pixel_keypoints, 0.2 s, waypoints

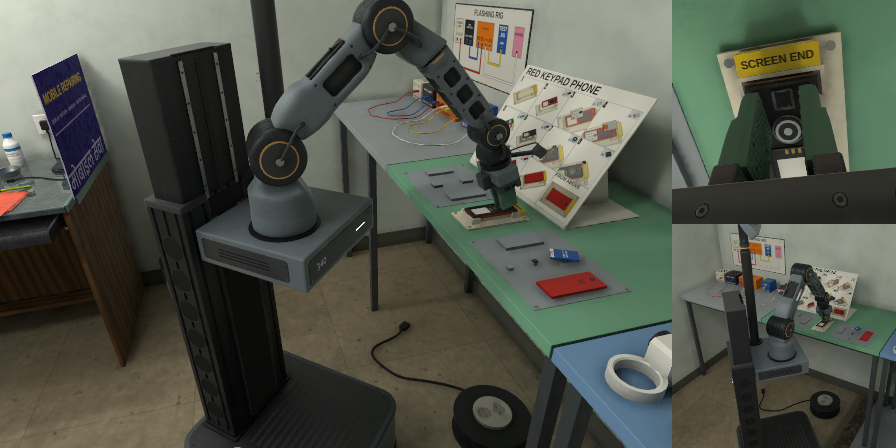R 408 -59 1109, 38 78 50, 22 45 -86, 23. Base. Camera 540, -6 -88 -48

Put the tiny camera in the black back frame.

R657394496
